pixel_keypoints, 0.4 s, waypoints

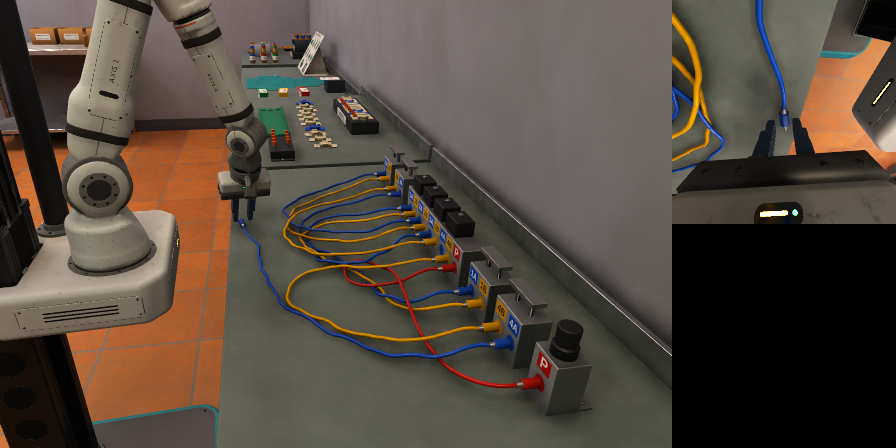R -224 -22 1174, -17 71 68, -93 12 -36, 24. Base. Camera 1377, 1 -90 -44

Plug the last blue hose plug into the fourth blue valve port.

R408436506415491505397495505 B500500500
